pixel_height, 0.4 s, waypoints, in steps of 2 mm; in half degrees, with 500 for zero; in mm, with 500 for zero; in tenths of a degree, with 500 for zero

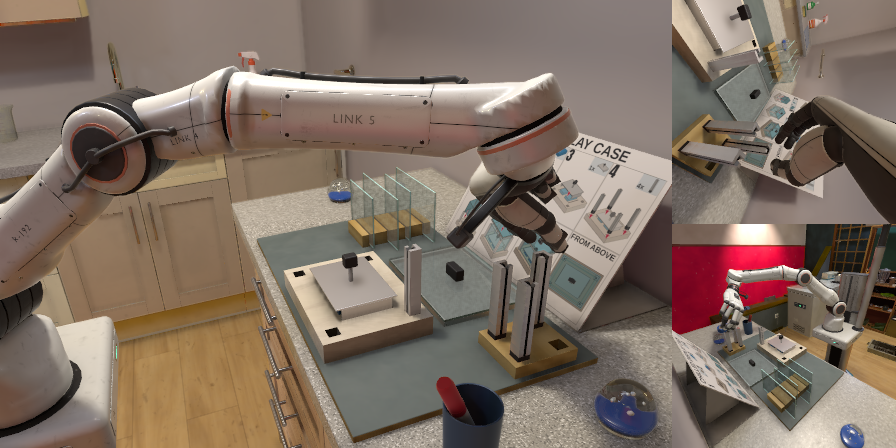R 274 331 646, 64 74 20, -29 0 96, 30, tips 21 41 177, 34 92 178, 9 93 178, -14 57 94, -31 55 84. Base. Camera 1430, -2 42 91, 100 6 0

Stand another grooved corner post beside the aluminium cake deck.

R539253534500500499496t500503500i500497500m500497500r500500500l500500500 B500500500
